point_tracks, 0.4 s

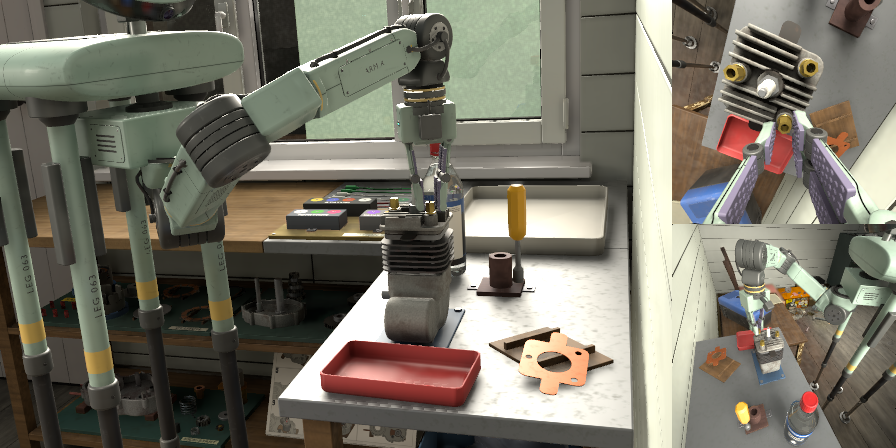R 147 -41 1268, 8 96 26, 100 -9 3, 19. Base. Camera 536, -8 -96 -26
0: (425.1, 120.4, 1.237)
1: (416.7, 197.8, 1.267)
2: (441.3, 195.6, 1.268)
base: (0.000, 0.000, 0.000)

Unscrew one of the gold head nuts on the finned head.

0: (428.2, 120.1, 1.239)
1: (426.9, 198.3, 1.259)
2: (436.8, 194.2, 1.281)
